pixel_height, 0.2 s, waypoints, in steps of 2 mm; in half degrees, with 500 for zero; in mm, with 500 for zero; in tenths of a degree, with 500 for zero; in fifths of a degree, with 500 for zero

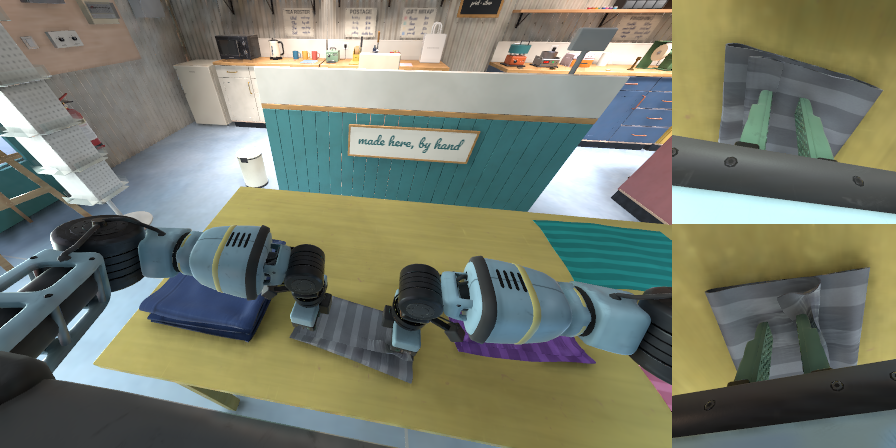R 141 552 201, -1 100 0, -24 -1 -97, 25. L -55 551 246, 0 100 0, 24 0 97, 24. Base. Head 9 43. Camera 1368, 0 68 73, 100 0 0

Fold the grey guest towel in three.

R395339407500500500507 L312320408500500500510 B500500500
